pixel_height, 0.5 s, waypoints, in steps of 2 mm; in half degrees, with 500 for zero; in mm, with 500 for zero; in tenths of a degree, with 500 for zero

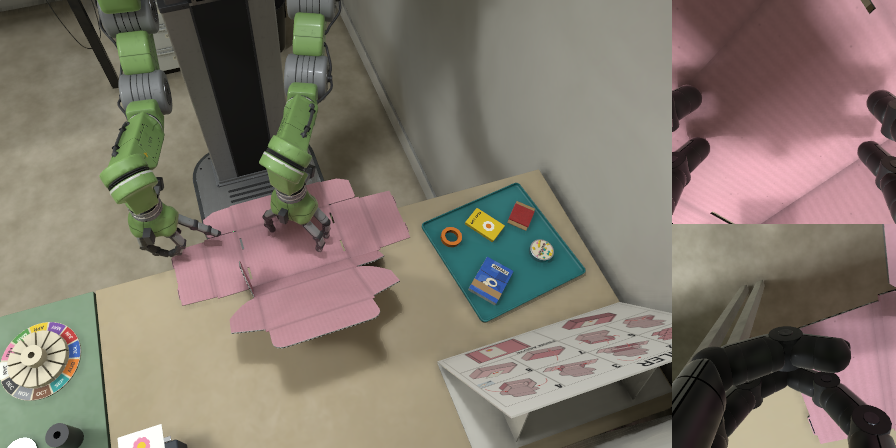R -355 1010 502, 1 100 -2, 100 -1 3, 66, tips 18 22 112, 18 104 128, -18 7 144, -18 -4 144. L -75 1011 539, 4 100 -4, 90 -5 -43, 99, tips 18 58 147, 18 -58 147, -18 -57 147, -18 59 147. Base. Camera 1826, 1 88 48, 100 -1 0

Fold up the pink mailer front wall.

R188194403502537501501t500500501i500500500m500489495r500512494 L324235410503420505501t500500500i500499500m500499500r500500500 B500500500
